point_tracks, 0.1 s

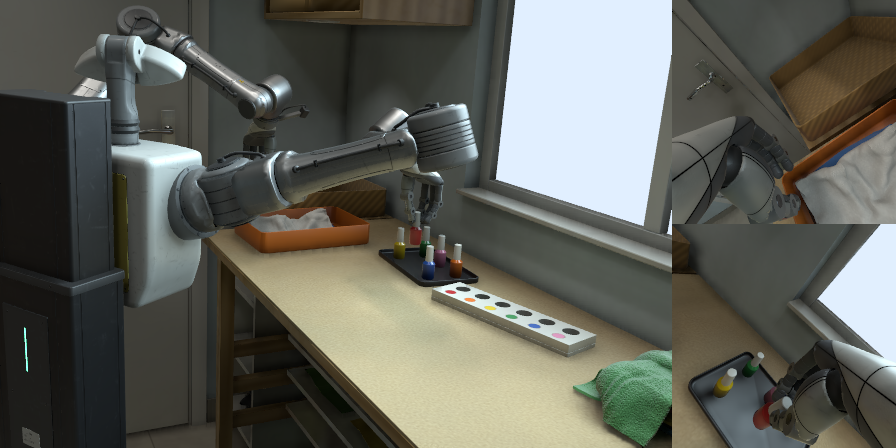R 186 -17 1648, -6 97 25, 79 -11 60, 8, tips 16 37 134, 25 62 135, 6 61 136, -11 56 131. L -186 -125 1838, 0 99 16, 46 14 -88, 28, tips 15 -28 134, 25 -72 135, 6 -73 136, -11 -73 131. Base. Camera 517, 5 -97 -25
0: (420.6, 164.1, 1.618)
1: (411.6, 216.3, 1.639)
2: (420.6, 215.1, 1.656)
3: (0.016, 0.037, 0.134)
4: (0.025, 0.062, 0.135)
5: (0.006, 0.061, 0.136)
6: (-0.011, 0.056, 0.131)
10: (261.4, 127.1, 1.818)
11: (265.8, 175.2, 1.817)
12: (258.8, 173.6, 1.859)
13: (0.015, -0.028, 0.134)
14: (0.025, -0.072, 0.135)
15: (0.006, -0.073, 0.136)
16: (-0.011, -0.073, 0.131)
base: (0.000, 0.000, 0.000)

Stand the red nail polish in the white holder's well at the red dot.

0: (427.3, 154.2, 1.590)
1: (419.5, 207.3, 1.614)
2: (425.9, 206.5, 1.626)
3: (0.017, 0.047, 0.131)
4: (0.024, 0.057, 0.134)
5: (0.006, 0.057, 0.134)
10: (261.5, 127.1, 1.818)
11: (265.8, 175.1, 1.816)
12: (258.8, 173.6, 1.858)
14: (0.025, -0.073, 0.135)
